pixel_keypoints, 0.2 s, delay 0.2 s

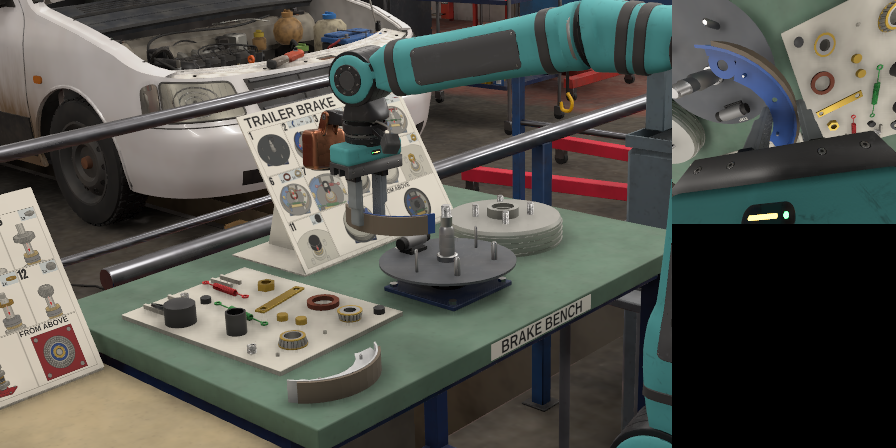R 52 -15 1782, 5 95 30, -78 22 -59, 34. Camera 1466, -5 -95 -30

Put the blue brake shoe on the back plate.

R564398497579504494556512501
